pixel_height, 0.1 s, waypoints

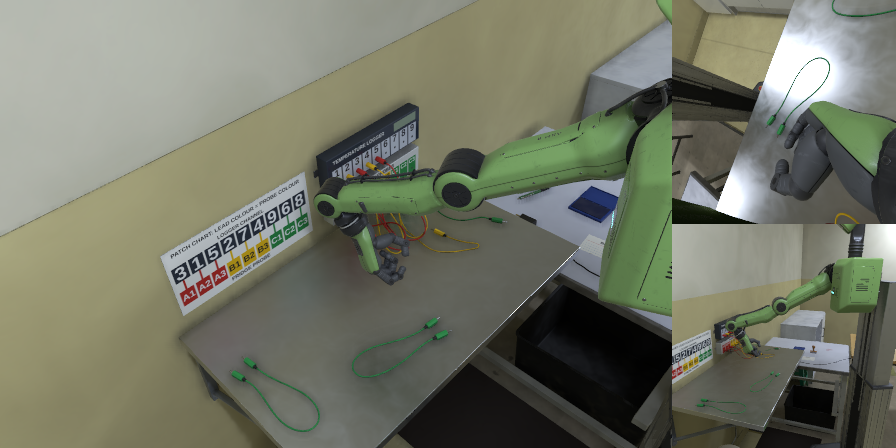R 85 879 892, 88 44 17, -26 75 -61, 9, tips 18 30 106, 18 64 108, 7 44 74, -10 40 66. Base. Camera 1030, -5 65 76, 100 8 0

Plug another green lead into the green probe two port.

R408270142482477502501t499501500i500501500m500500499r500499500 B500500500
